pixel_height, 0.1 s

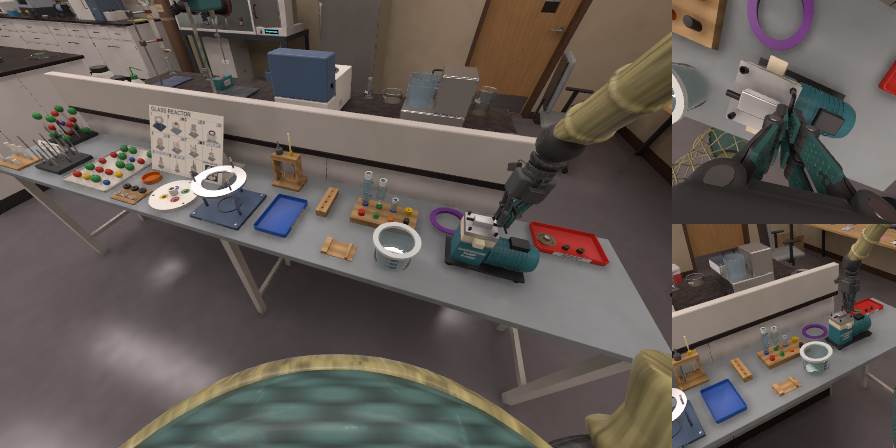R 480 486 495, -5 100 -1, 97 5 -23, 4. Base. Head 0 46. Camera 692, 0 72 70, 100 0 0

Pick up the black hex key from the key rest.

R501217204499508500518 B500500500
